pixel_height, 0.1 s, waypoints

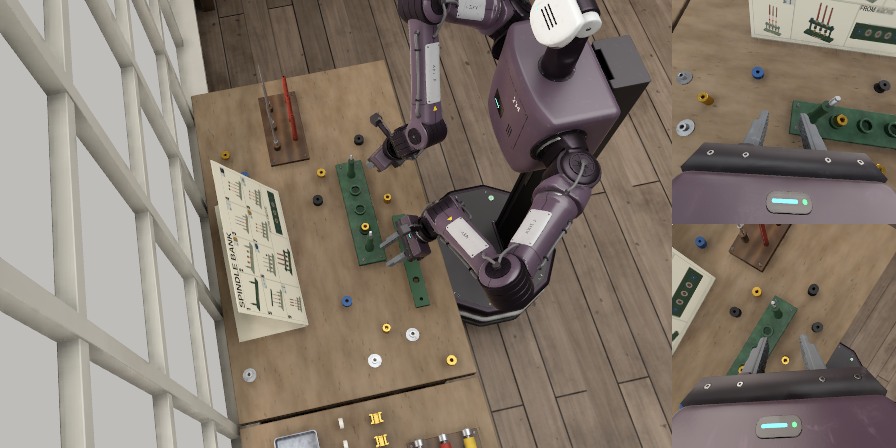R 76 1556 871, -32 90 29, 67 0 74, 44. L 104 1639 623, -63 75 -18, -28 0 96, 44. Base. Camera 1744, -2 92 40, 100 2 0

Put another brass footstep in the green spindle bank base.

R381173131507449514500 L387291085500499502500 B500499500
